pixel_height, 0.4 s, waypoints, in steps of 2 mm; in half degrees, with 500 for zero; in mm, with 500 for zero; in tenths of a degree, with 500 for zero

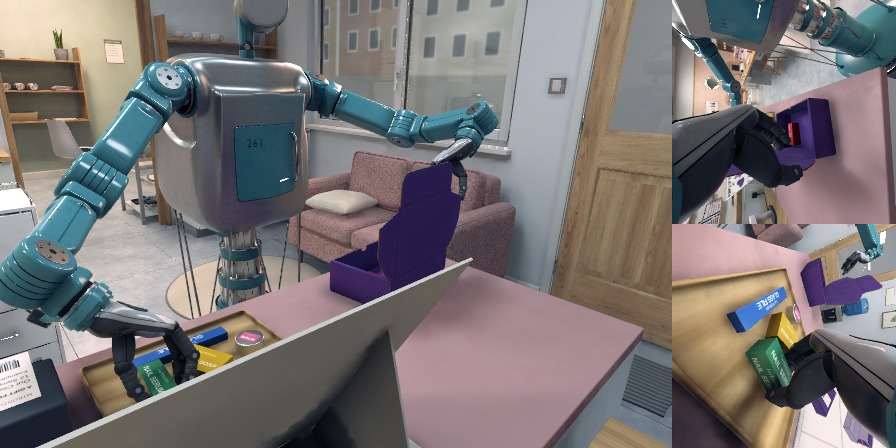R -226 397 484, 33 88 -36, 74 0 67, 29, tips 15 23 125, 21 68 126, 4 68 125. L 277 245 996, 9 82 -56, 99 -4 11, 36, tips 15 -21 124, 21 -73 125, 4 -73 125. Base. Camera 1223, 1 31 95, 100 -2 0

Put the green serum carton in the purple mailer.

R162390413500500500482t502522494i499485496m500494497 L449195489500500500501t500499500i500499500m500500500 B500500500
